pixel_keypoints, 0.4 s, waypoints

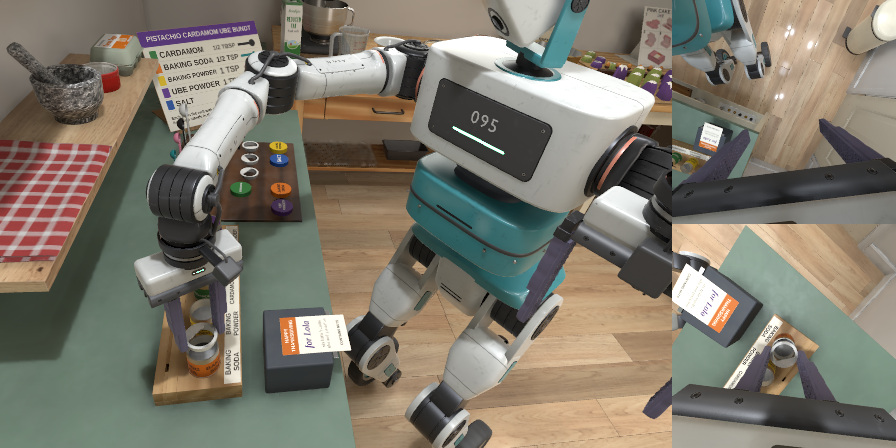R -208 166 667, -11 78 62, -78 32 -54, 49. L 262 133 453, -11 78 62, 64 53 -56, 128. Base. Camera 684, 11 -78 -62

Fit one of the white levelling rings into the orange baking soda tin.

R358584508382652502347677511 L813566500824770500687622500 B500500500
